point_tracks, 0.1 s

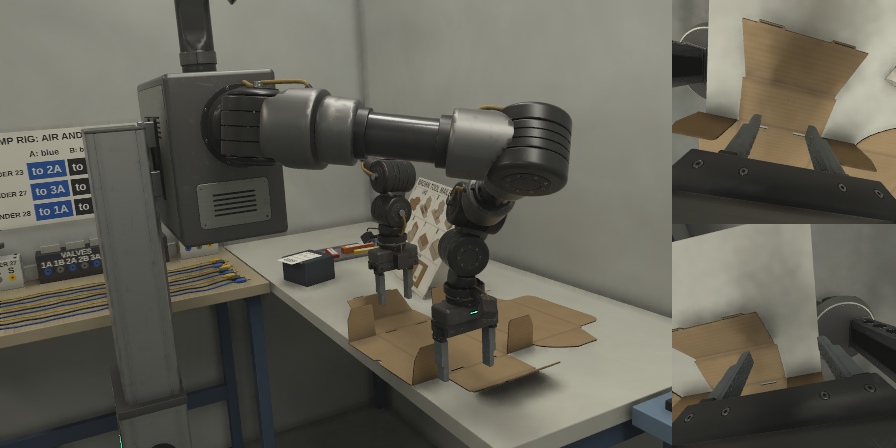R 230 250 1058, 7 98 20, -88 16 -45, 90. L 140 172 1422, 7 98 21, 88 -15 45, 62. Base. Camera 540, -7 -98 -21
0: (463.3, 300.1, 1.034)
1: (489.1, 356.8, 1.083)
2: (440.2, 373.1, 1.034)
10: (391.7, 246.4, 1.397)
11: (408.4, 291.8, 1.440)
12: (379.4, 299.0, 1.404)
base: (0.000, 0.000, 0.000)

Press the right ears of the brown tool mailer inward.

0: (443.4, 306.3, 1.057)
1: (469.2, 361.2, 1.107)
2: (420.6, 377.5, 1.058)
10: (404.1, 254.2, 1.354)
11: (426.7, 299.3, 1.404)
12: (385.4, 310.1, 1.353)
